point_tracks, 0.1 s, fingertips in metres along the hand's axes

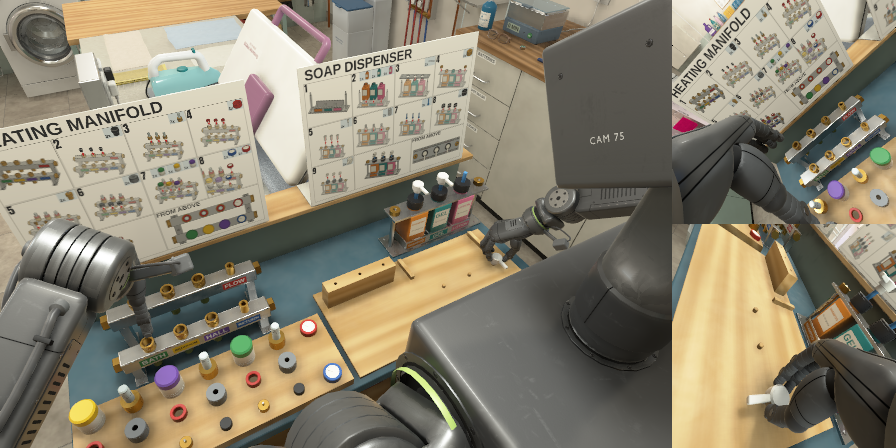R 383 78 1017, -1 72 69, -98 -16 15, 20, tips 13 21 104, 18 53 106, 4 54 105, -10 48 102, -23 50 92. L -257 100 560, -1 72 69, 46 62 -64, 81, tips 13 10 103, 18 -89 104, 3 -90 105, -11 -90 102, -24 -88 86. Base. Camera 794, 1 -72 -69
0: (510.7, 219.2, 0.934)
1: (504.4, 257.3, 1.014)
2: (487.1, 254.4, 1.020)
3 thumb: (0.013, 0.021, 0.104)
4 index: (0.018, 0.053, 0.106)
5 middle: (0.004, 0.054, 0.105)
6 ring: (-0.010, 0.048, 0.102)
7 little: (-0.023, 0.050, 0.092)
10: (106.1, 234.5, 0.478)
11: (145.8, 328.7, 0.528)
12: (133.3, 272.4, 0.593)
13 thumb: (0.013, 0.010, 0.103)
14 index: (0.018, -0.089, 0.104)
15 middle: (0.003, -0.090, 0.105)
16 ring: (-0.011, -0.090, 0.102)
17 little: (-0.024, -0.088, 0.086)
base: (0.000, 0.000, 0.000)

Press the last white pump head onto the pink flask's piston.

0: (511.1, 201.7, 0.918)
1: (501.2, 241.3, 0.999)
2: (490.6, 239.5, 1.003)
3 thumb: (0.016, 0.047, 0.096)
4 index: (0.017, 0.038, 0.101)
5 middle: (0.004, 0.047, 0.103)
7 little: (-0.023, 0.049, 0.092)
10: (106.2, 234.6, 0.477)
11: (145.8, 328.8, 0.528)
12: (133.3, 272.4, 0.592)
